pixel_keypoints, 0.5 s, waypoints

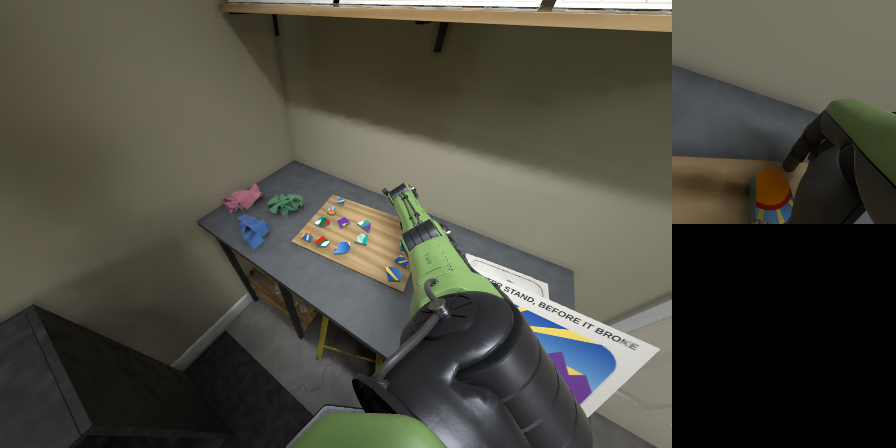R 308 -1 932, 2 71 71, 88 -34 32, 36, tips 15 11 124, 15 82 125, 6 44 75, -10 40 66. Base. Head -40 45. Camera 704, 0 -70 -72

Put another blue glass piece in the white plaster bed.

R579466503567502504578496504t500499500i500500500m500500500r500500500 B500500500 E501500
